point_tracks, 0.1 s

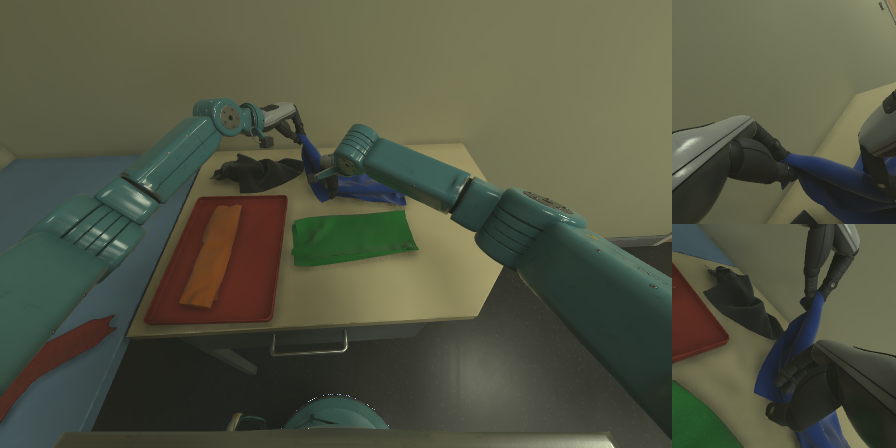R -17 -91 653, -6 61 79, -28 -77 57, 23, tips 15 28 124, 21 66 126, 4 66 125. L -95 -223 642, 35 33 88, -43 89 -17, 0, tips 14 -44 125, 23 -50 126, 5 -50 127. Base. Head 0 52. Camera 1309, 0 -62 -78
0: (330.6, 150.6, 0.558)
1: (330.8, 194.4, 0.640)
2: (326.4, 183.2, 0.665)
3: (0.015, 0.028, 0.124)
4: (0.021, 0.066, 0.126)
5: (0.004, 0.066, 0.125)
10: (272.5, 102.8, 0.537)
11: (296.9, 140.8, 0.641)
12: (300.3, 134.5, 0.644)
13: (0.014, -0.044, 0.125)
14: (0.023, -0.050, 0.126)
15: (0.005, -0.050, 0.127)
base: (0.000, 0.000, 0.000)
head: (0.000, 0.900)

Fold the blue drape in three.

0: (330.4, 150.8, 0.554)
1: (330.2, 194.6, 0.637)
2: (326.1, 183.5, 0.661)
3: (0.015, 0.029, 0.125)
10: (272.7, 98.7, 0.534)
11: (297.5, 137.6, 0.638)
12: (301.0, 131.2, 0.641)
13: (0.018, -0.073, 0.112)
14: (0.019, -0.032, 0.117)
15: (0.005, -0.037, 0.120)
head: (0.001, 0.899)
